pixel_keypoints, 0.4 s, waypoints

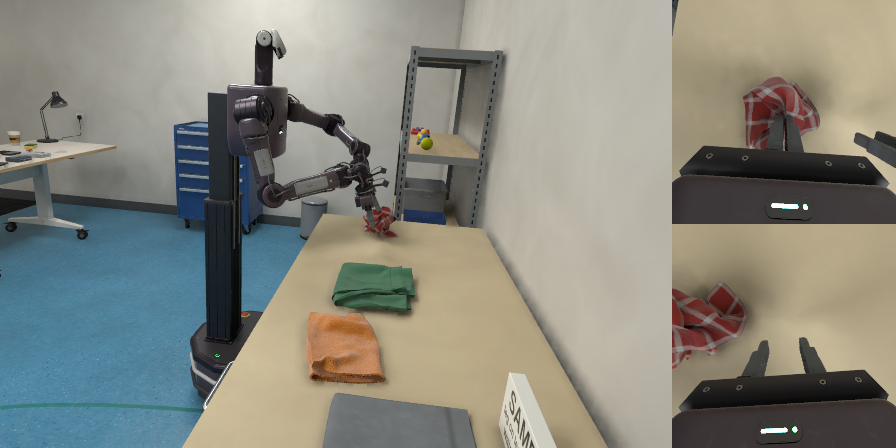R 143 -6 1839, 24 93 27, -4 29 -96, 43. L 184 -66 2004, 39 92 -1, -12 4 -99, 3. Base. Camera 1417, 6 -95 -29

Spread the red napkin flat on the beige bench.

R528454500 L531435502542473505542473498
